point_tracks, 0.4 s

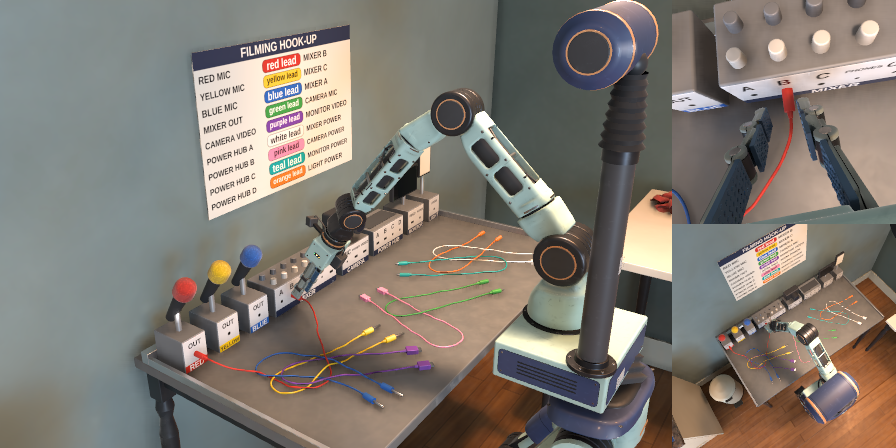R -85 163 1746, -42 69 59, 53 -34 78, 32. Base. Camera 899, -3 -92 -39
0: (321.4, 255.7, 1.675)
1: (296.5, 290.4, 1.726)
2: (307.8, 282.1, 1.766)
base: (0.000, 0.000, 0.000)

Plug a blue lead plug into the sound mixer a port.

0: (335.0, 251.9, 1.637)
1: (313.5, 294.7, 1.666)
2: (315.5, 283.6, 1.712)
